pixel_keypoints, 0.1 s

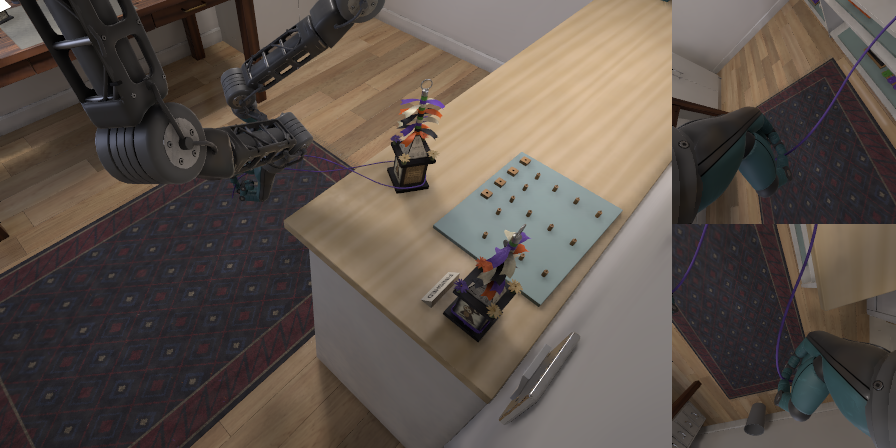R -244 -90 986, -95 12 30, 29 70 65, 0, tips 18 37 106, 19 50 107, 7 45 63, -11 43 55. L -241 -219 1206, -34 73 60, -43 44 -79, 0, tips 17 -39 105, 20 -48 106, 7 -45 63, -10 -43 56. Base. Camera 1612, 1 -62 -79

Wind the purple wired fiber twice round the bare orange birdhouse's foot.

R438421500390430500394440500t500509495i502491495m500500500r500500500 L430317510419374514423370513t502492496i501507496m500500500r500500500 B500500500
